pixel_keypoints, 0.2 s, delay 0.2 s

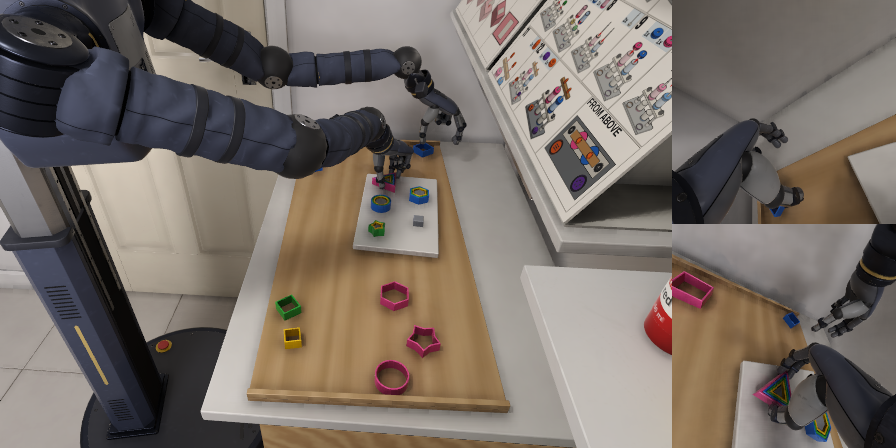R 132 -116 1146, 8 78 63, 60 -54 59, 44, tips 14 15 124, 24 74 125, 5 75 126, -10 43 56, -22 42 51. L 269 -221 1196, 0 78 62, -100 4 -5, 69, tips 15 -5 124, 24 -89 125, 7 -89 126, -10 -40 66, -22 -39 60. Base. Camera 660, 0 -79 -62

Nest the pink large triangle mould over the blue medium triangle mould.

R550352477543429475559408482t501495500i499510500m501509500r500499503l500499501 L609309494583376494619374494t500503500i500498500m500498500r500500500l500500500 B500500500
